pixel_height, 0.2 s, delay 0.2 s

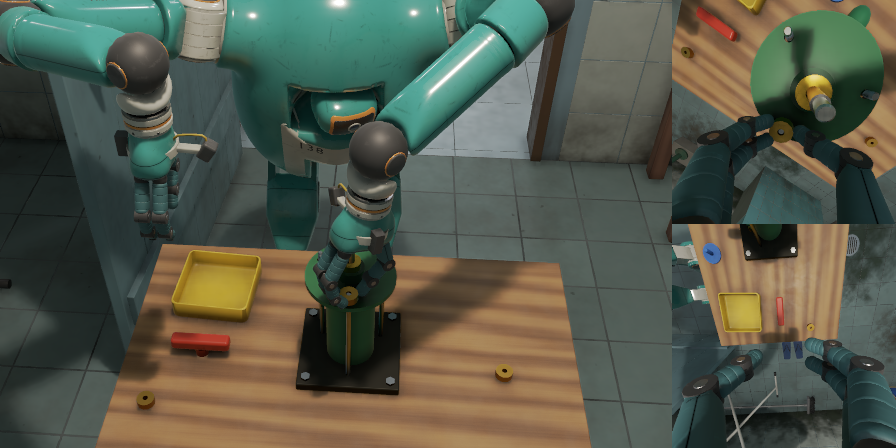R -235 745 839, 0 100 -1, -9 -1 -100, 46, tips 0 -32 146, 12 31 147, -12 31 147. L 16 848 793, -14 99 -7, 88 15 44, 20, tips 0 18 144, 12 -19 146, -12 -19 146. Base. Camera 1049, 0 67 74, 100 1 0

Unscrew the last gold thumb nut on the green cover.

R165214304500500500501t500500500i500501500m500500500 L350289203500501500505t500502499i500498499m500498499 B500500500
